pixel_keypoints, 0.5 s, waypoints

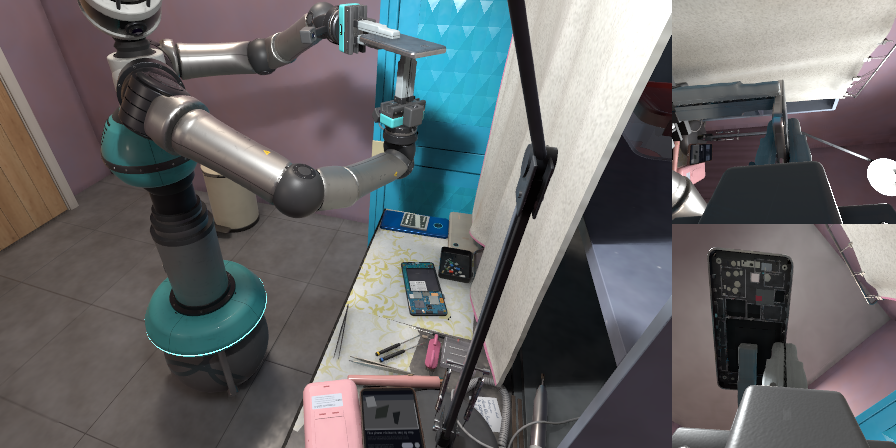R 128 -312 662, -1 -80 -60, 85 -32 42, 1. L 94 -312 643, 53 51 -68, -1 -80 -61, 8. Camera 1246, -1 -80 -60

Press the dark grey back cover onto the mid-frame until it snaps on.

R565333500568235502575232499 L515208500555207496553244505
